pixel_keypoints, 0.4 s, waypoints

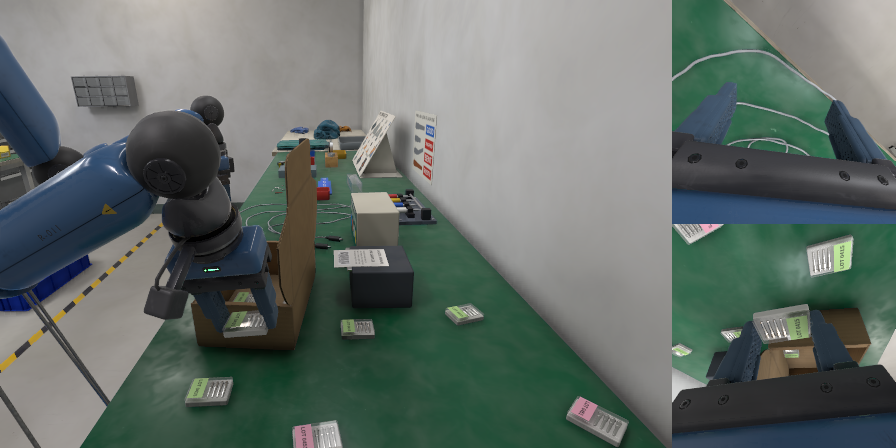R -111 113 467, 13 77 62, -99 10 8, 52. L -298 -51 961, 1 94 34, -55 -28 79, 94. Base. Camera 381, -1 -94 -34

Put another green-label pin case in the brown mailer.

R377485711422580683379581680 L377398500 B500500500
